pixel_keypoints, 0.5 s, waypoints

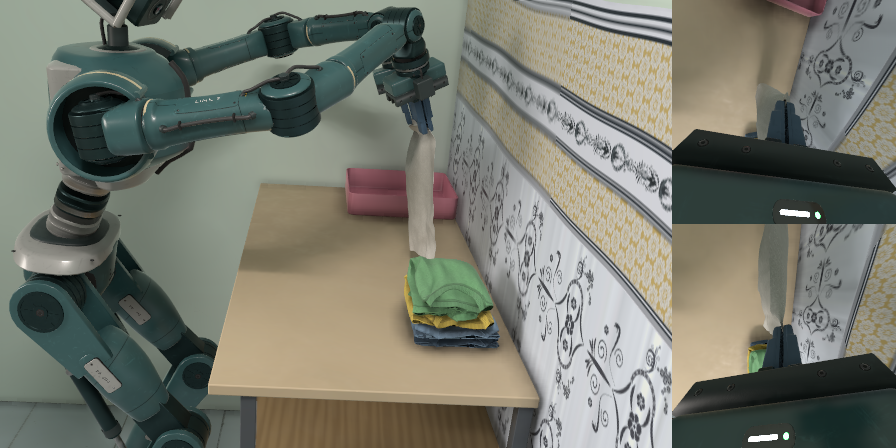R 174 -191 1397, 26 79 56, 89 -42 17, 2. L 166 -234 1575, 29 89 35, 96 -27 -10, 2. Base. Camera 646, 6 -93 -37

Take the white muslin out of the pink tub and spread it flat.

R518371524531448524537443523 L511341517530413519523415519 B500500500
